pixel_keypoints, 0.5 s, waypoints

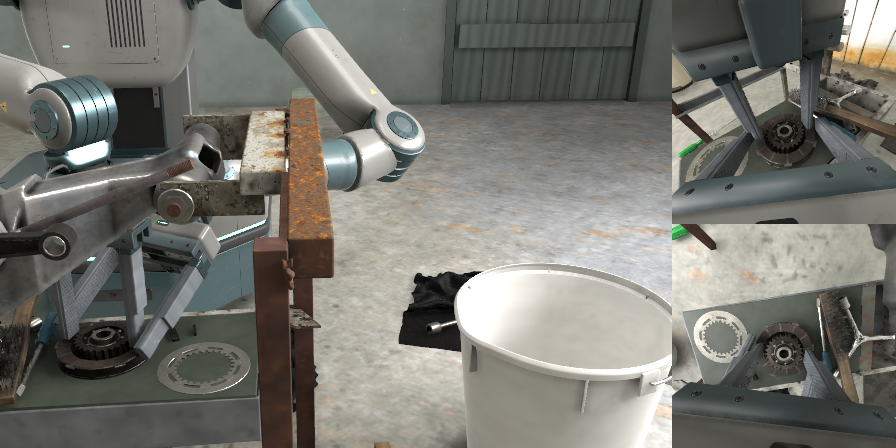R -274 124 834, 0 93 37, -98 -8 18, 75. L -273 128 837, -38 75 -53, -90 -17 41, 113. Camera 701, 0 -93 -38

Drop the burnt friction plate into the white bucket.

R255511498307657498230645499 L322541499233641496309675502
